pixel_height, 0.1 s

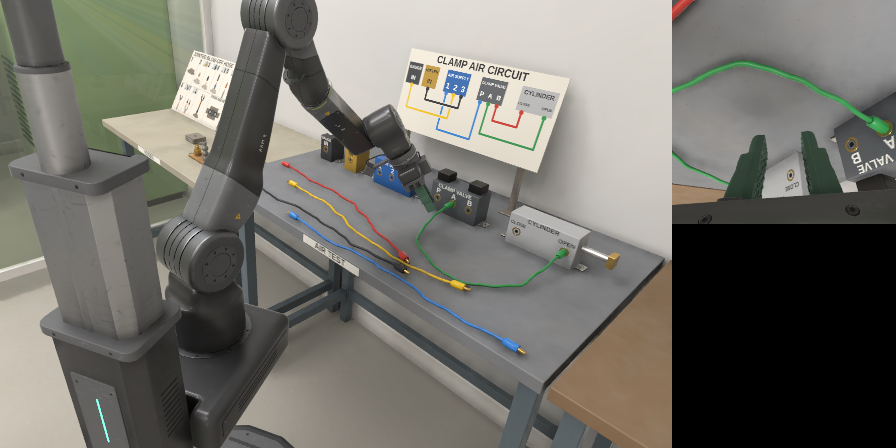R 248 507 1046, 55 83 -5, 11 -2 99, 29. Base. Camera 603, 2 48 88, 100 -4 0

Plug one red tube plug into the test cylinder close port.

R425205095499519501500 B500500500
